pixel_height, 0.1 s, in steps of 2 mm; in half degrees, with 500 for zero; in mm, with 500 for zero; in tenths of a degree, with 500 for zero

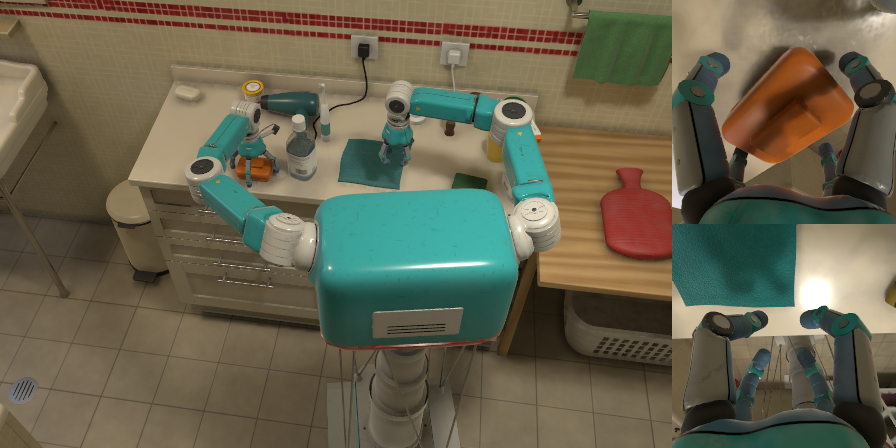R 134 1387 1384, -1 100 0, 56 1 -83, 44, tips 0 -29 123, 28 0 123, 0 29 123, -28 0 123. L -282 1482 1442, 0 100 -1, 99 0 -16, 120, tips 0 67 123, 66 0 123, 0 -66 123, -67 0 123. Base. Camera 2379, -2 77 64, 100 3 0

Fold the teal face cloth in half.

R395155496500500500501t500500500i500500500m500501500r500500500 L253165453500500500501t500500500i500500500m500500500r500500500 B500500500
